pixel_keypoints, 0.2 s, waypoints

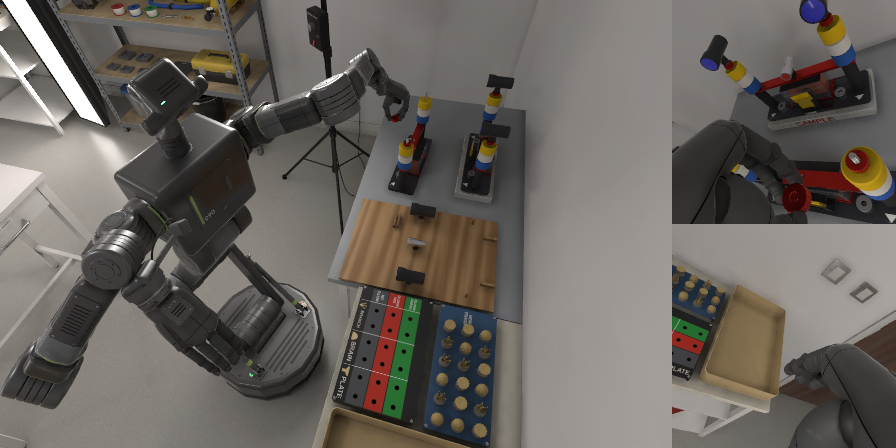R -221 202 713, 5 61 79, 84 40 -36, 96, tips 15 -12 123, 21 106 124, 4 106 125, -13 107 122, -28 104 102. L 199 -358 1322, 5 62 79, -97 22 -11, 14, tips 15 -26 124, 26 -58 126, 6 -52 124, -10 -43 56, -22 -42 51. Base. Camera 1126, -5 -61 -79

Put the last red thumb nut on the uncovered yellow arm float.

R354622500 L568280514562329513567326513t504475492i494520491m500505497r500500499l500500500 B500500500
